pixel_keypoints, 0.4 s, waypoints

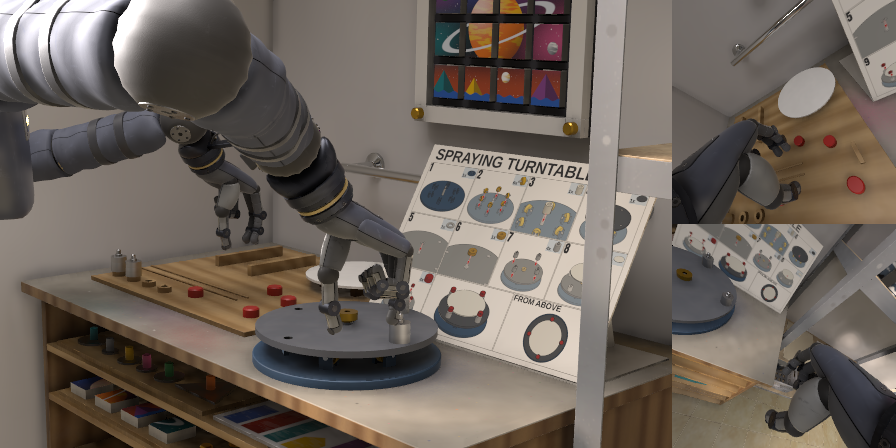R 30 98 1151, -1 98 18, 87 -8 48, 36, tips 15 12 124, 15 81 125, 6 44 74, -10 40 66, -21 39 59. L -155 22 1737, -1 98 18, -57 15 -81, 44, tips 15 -17 124, 23 -76 125, 6 -76 125, -10 -40 66, -22 -39 59. Base. Camera 461, 1 -98 -18

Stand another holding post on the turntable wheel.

R529470500503643499552632501t499500500i500500500m500500500r500500500l500500500 L358400534351513533367504534t501500500i500500500m500500500r500500500l500500499 B500500500
